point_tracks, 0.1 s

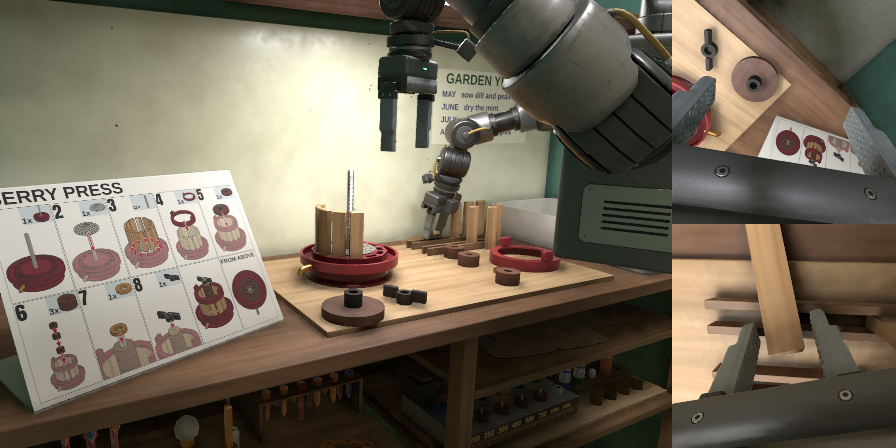R 271 25 1477, -21 91 36, 74 -9 67, 44. L 107 -126 804, -2 98 20, -54 16 -83, 110. Base. Camera 1169, 2 -98 -20
0: (443.4, 192.1, 1.434)
1: (424.3, 233.2, 1.456)
2: (438.5, 230.8, 1.498)
10: (408.7, 58.9, 0.780)
11: (385.8, 142.3, 0.751)
12: (422.4, 139.5, 0.858)
base: (0.000, 0.000, 0.000)

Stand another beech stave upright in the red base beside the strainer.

0: (443.5, 192.2, 1.434)
1: (428.8, 232.5, 1.469)
2: (434.1, 231.6, 1.485)
10: (408.6, 58.9, 0.780)
11: (385.7, 142.3, 0.750)
12: (422.3, 139.5, 0.858)
